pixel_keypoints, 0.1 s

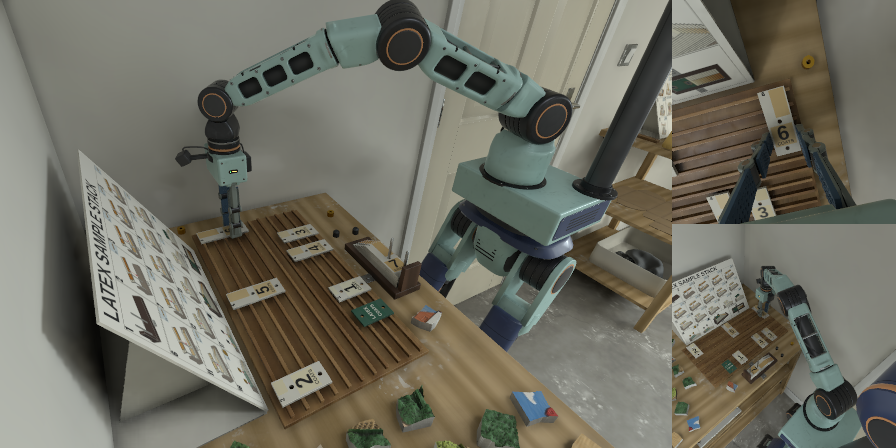R -242 -2 880, -7 83 55, -52 -50 69, 41. Base. Camera 533, 7 -83 -55

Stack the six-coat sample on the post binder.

R393415484401496488394478483 B500500500
